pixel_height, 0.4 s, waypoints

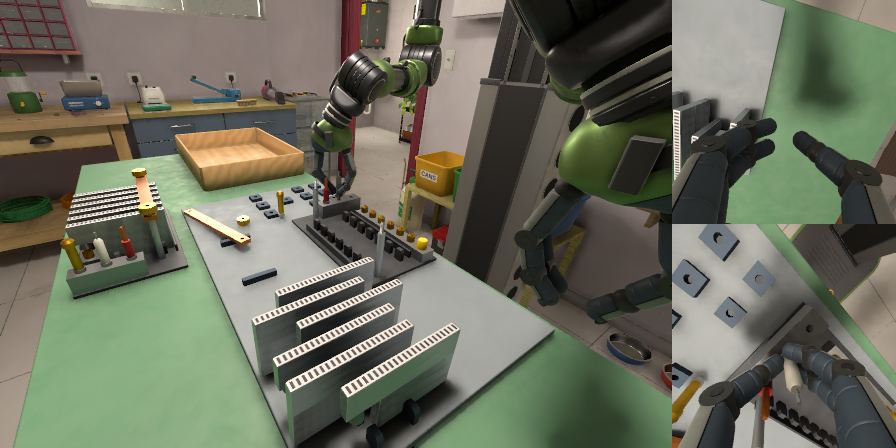R 6 268 672, 10 99 -5, 99 -11 -13, 0, tips 0 -7 145, 12 7 146, -12 11 146. L 204 170 201, 0 100 0, 66 0 -75, 16, tips 0 17 145, 12 -16 146, -12 -16 146. Base. Camera 348, 1 47 88, 100 -2 0

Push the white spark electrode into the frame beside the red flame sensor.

R336188077501500504500t500505498i500496498m500495498 L576292179500500500501t500500500i500500500m500500500 B500500500
